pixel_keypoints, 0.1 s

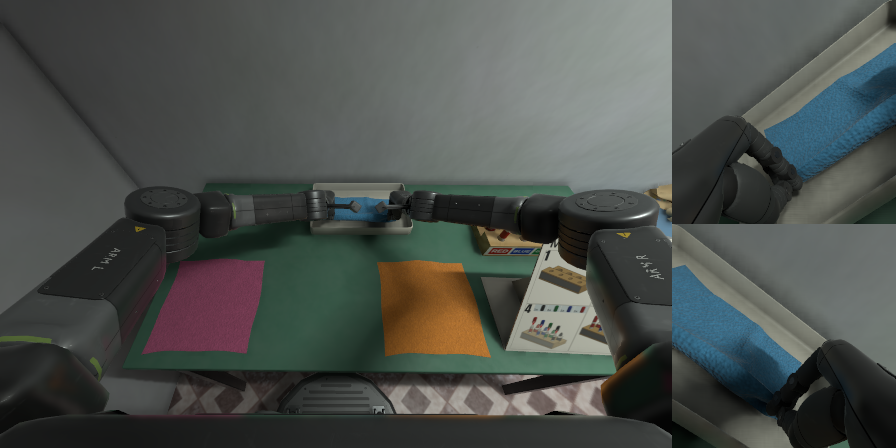R 179 -24 836, -7 54 84, -6 -84 54, 0, tips 12 44 120, 22 42 122, 6 57 122, -10 43 56, -22 42 51. L -21 -25 836, 7 54 84, -7 84 -54, 0, tips 13 -45 119, 23 -43 123, 5 -56 122, -10 -43 56, -22 -42 51. Base. Head 0 52. Camera 677, 0 -61 -79

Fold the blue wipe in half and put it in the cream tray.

R565452500t505493502i503513502m501506502r500499506l500499505 L489451500t503508503i501488502m501494502r500502506l501502505 B500500500
